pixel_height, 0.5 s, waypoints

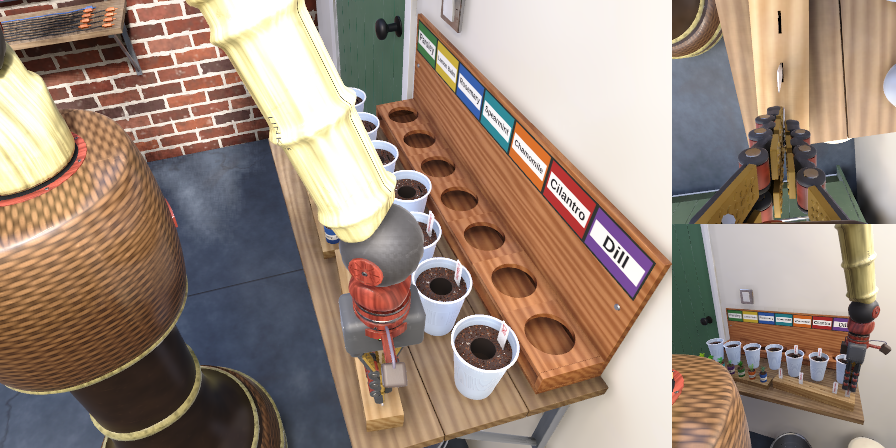R 23 630 327, 0 100 0, 99 0 14, 0. Base. Camera 722, -4 70 71, 100 6 0

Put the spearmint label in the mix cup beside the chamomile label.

R381356154500500500499 B500500500
